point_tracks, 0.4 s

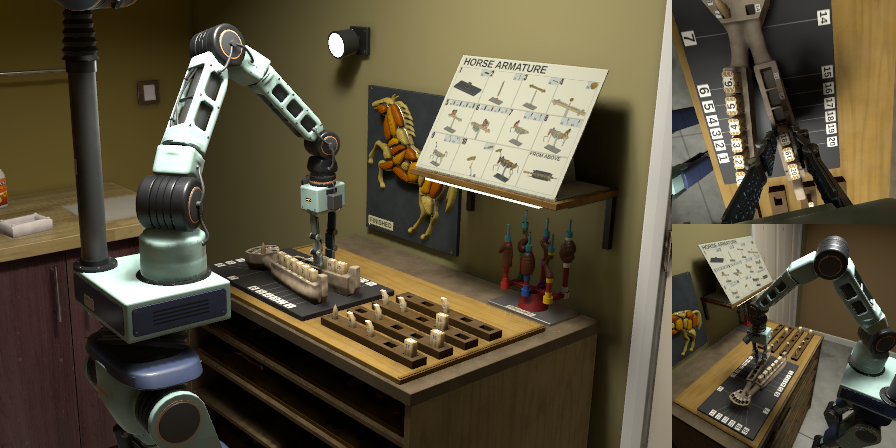R -29 78 2157, 1 96 29, 71 -21 68, 28. Base. Camera 767, 1 -96 -27
0: (322.2, 207.8, 2.122)
1: (316.0, 257.5, 2.140)
2: (330.1, 252.9, 2.173)
base: (0.000, 0.000, 0.000)

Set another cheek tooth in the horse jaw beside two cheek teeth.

0: (327.1, 197.1, 2.083)
1: (320.8, 247.8, 2.101)
2: (335.0, 243.2, 2.133)
